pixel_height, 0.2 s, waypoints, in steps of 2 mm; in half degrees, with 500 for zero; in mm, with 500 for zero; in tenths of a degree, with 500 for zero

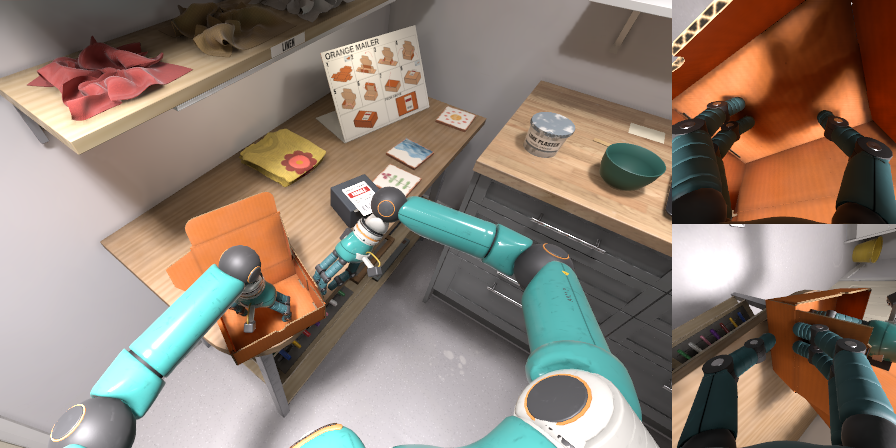R -8 702 425, -52 80 -31, -67 -60 -43, 18, tips 0 -18 145, 12 18 147, -12 17 147. L -155 762 387, 2 99 12, -100 2 3, 75, tips 0 47 145, 12 -50 147, -12 -41 147. Base. Camera 1582, 1 76 65, 100 -2 0

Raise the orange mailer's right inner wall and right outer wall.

R326285439500501499501t500500500i500502501m500502500 L263314404500500501483t500489500i500514501m500499500 B500500500
